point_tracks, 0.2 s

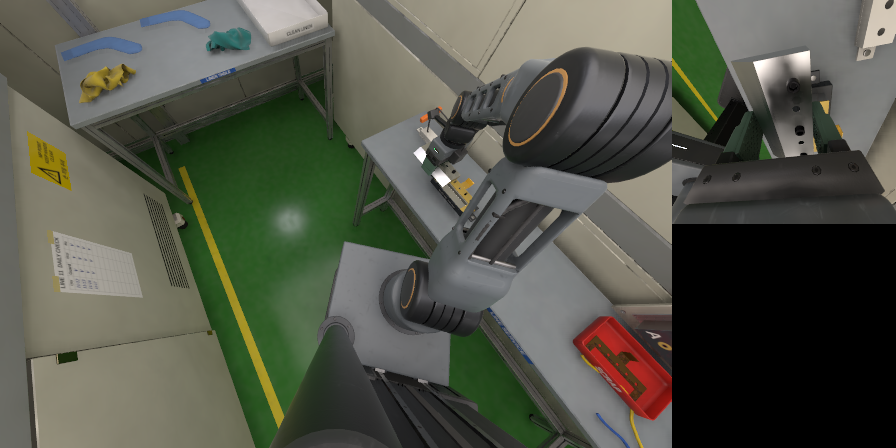R 302 -181 671, 0 37 93, 86 -47 19, 60. Base. Camera 667, 0 -36 -93
0: (455.9, 132.6, 0.559)
1: (425.3, 168.1, 0.663)
2: (446.1, 157.0, 0.678)
base: (0.000, 0.000, 0.000)

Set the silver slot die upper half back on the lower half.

0: (475.2, 142.8, 0.548)
1: (442.4, 176.5, 0.653)
2: (460.6, 166.4, 0.666)
